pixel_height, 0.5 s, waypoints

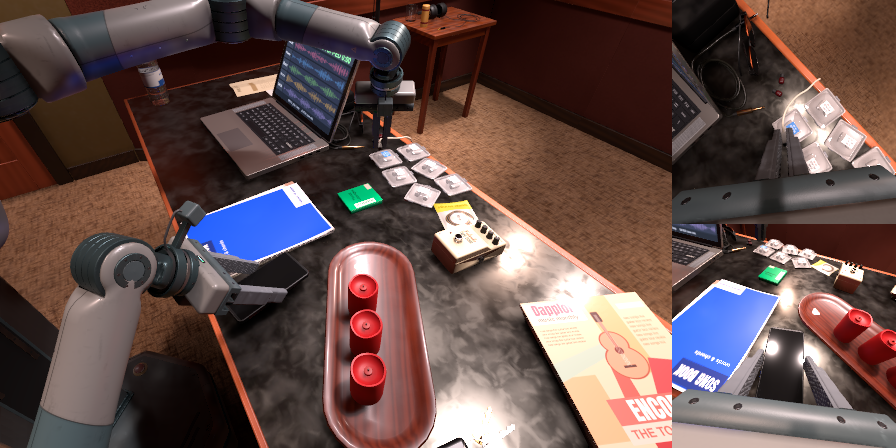R -138 516 386, 49 74 46, 68 0 -73, 73. L 102 498 805, 2 97 24, 100 -1 -4, 10. Camera 560, -1 70 71, 100 2 0

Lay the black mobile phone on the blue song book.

R250205109500495499490 L321154111500566500490
